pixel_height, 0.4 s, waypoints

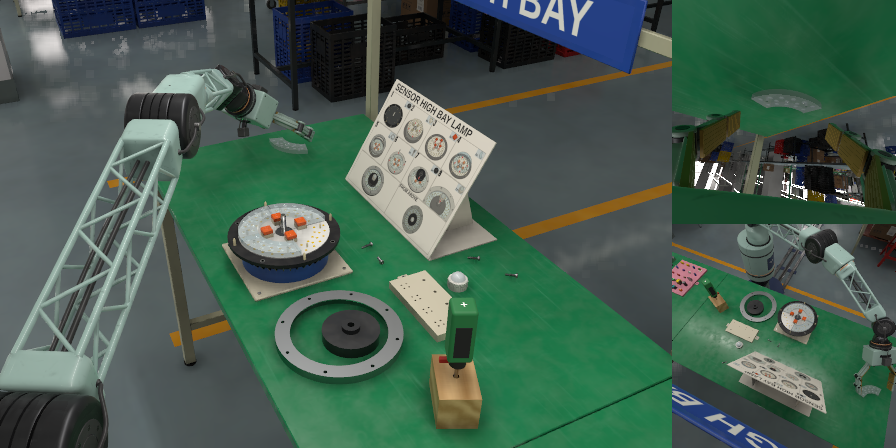R -149 852 1833, 43 64 64, -83 0 55, 158. Camera 913, 0 54 84, 100 1 0

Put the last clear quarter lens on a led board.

R287140023504498498500
